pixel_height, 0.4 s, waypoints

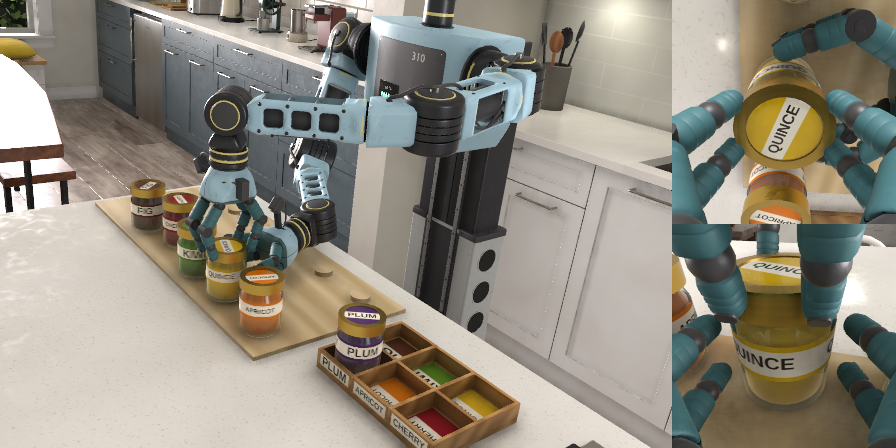R -127 523 1026, -63 15 -76, -77 0 64, 76, tips 19 -47 131, 19 45 131, -19 46 131, -19 -46 131. L -138 469 1015, 0 100 0, 75 0 66, 50, tips 19 33 131, 19 -33 131, -19 -35 131, -19 35 131. Base. Camera 576, 3 38 92, 100 -9 0

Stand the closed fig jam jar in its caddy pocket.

R259254058500500500503t500499500i500503500m500502500r500497500 L238194198499489500485t499493499i502510499m502513498r502487498 B500500500
